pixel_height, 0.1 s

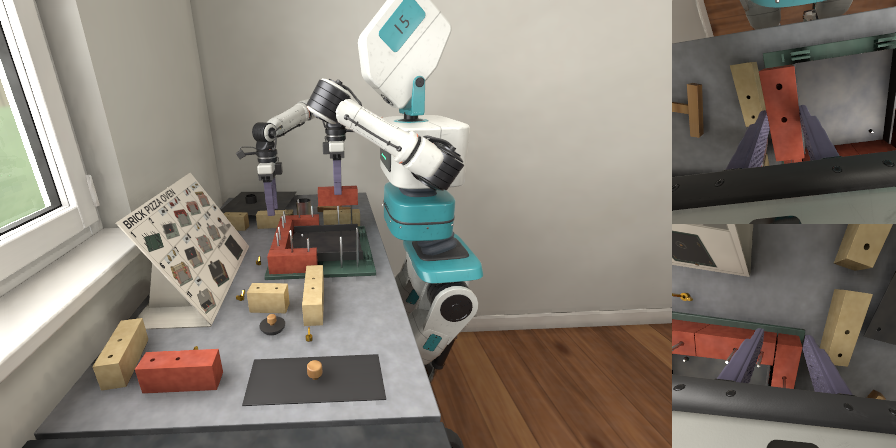R -233 411 1180, 0 100 0, -2 0 100, 59. L -6 353 1198, 0 100 0, 3 0 -100, 44. Base. Camera 521, -1 37 93, 100 3 0

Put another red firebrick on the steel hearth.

R272208110 L337189165500500500490
